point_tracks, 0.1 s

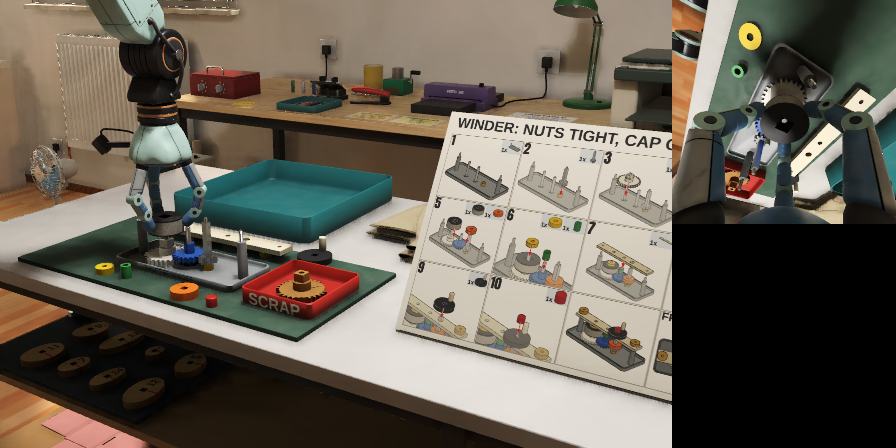R -266 -10 1253, 0 95 31, 54 -26 80, 51, tips 0 -32 146, 29 17 146, -29 17 146. Base. Camera 460, -1 -95 -31
0: (158.4, 140.5, 1.216)
1: (147.2, 222.2, 1.225)
2: (179.6, 210.6, 1.281)
3: (0.000, -0.032, 0.146)
4: (0.029, 0.017, 0.146)
5: (-0.029, 0.017, 0.146)
base: (0.000, 0.000, 0.000)

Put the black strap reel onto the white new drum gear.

0: (158.7, 143.8, 1.217)
1: (151.0, 224.1, 1.232)
2: (176.7, 214.7, 1.277)
3: (0.000, -0.022, 0.143)
4: (0.015, 0.009, 0.142)
5: (-0.014, 0.010, 0.141)
